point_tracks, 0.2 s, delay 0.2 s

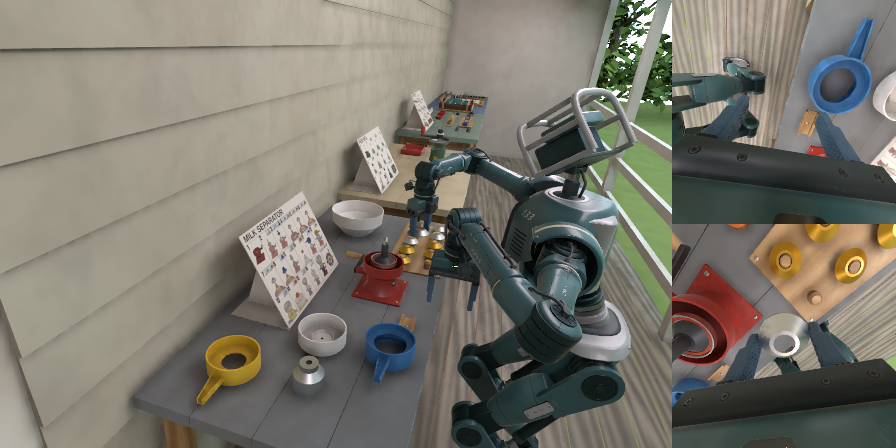R 286 22 1480, -3 91 41, 76 -24 60, 61. L 275 185 1047, -5 91 41, -94 -17 28, 85. Base. Camera 1497, 4 -92 -40
0: (422.6, 196.5, 1.431)
1: (410.9, 232.4, 1.455)
2: (426.1, 226.5, 1.504)
10: (456.7, 255.6, 0.998)
11: (427.1, 294.7, 1.062)
12: (471.1, 304.2, 1.032)
base: (0.000, 0.000, 0.000)

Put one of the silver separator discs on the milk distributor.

0: (407.2, 185.6, 1.361)
1: (395.8, 223.3, 1.387)
2: (411.0, 217.8, 1.432)
10: (456.5, 255.7, 0.998)
11: (426.9, 294.7, 1.062)
12: (470.9, 304.3, 1.032)
